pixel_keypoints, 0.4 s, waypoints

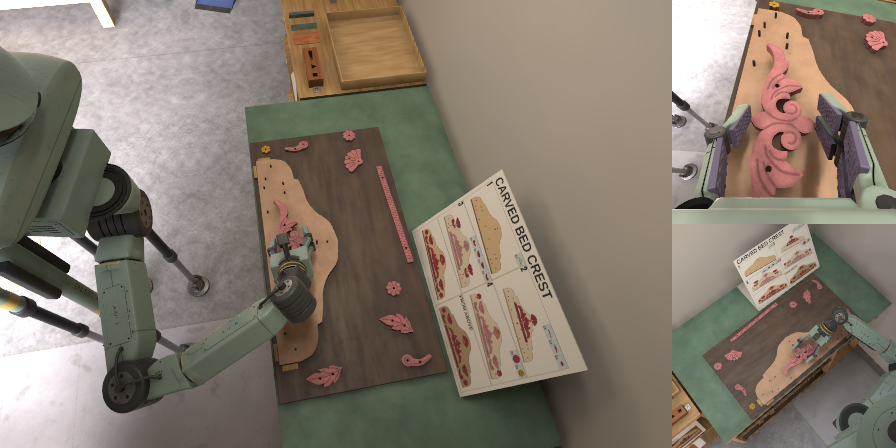R -112 40 1017, -12 -43 89, 97 -24 2, 71. Base. Camera 1004, 3 -44 -90

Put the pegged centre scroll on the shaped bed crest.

R455562505438530504470518504 B500500500
